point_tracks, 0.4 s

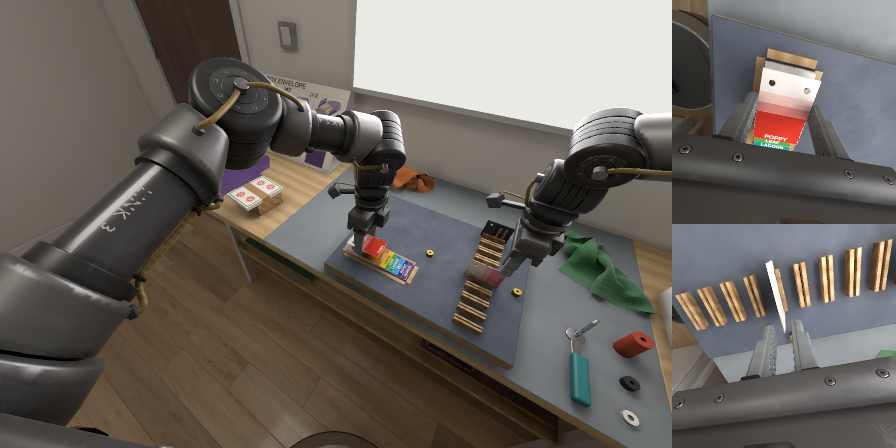R 371 91 551, 0 73 69, 56 -57 60, 18. L 75 40 653, 0 72 69, 55 -58 60, 57. Base. Camera 1351, 0 -72 -69
0: (537.8, 225.2, 0.469)
1: (505.8, 271.2, 0.540)
2: (508.5, 259.5, 0.563)
10: (368.5, 202.2, 0.570)
11: (371.4, 229.8, 0.676)
12: (356.6, 248.4, 0.630)
base: (0.000, 0.000, 0.000)

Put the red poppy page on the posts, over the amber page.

0: (527.3, 238.4, 0.493)
1: (498.0, 280.8, 0.565)
2: (500.8, 269.2, 0.588)
10: (368.1, 207.9, 0.581)
11: (370.4, 234.7, 0.686)
12: (356.6, 252.2, 0.642)
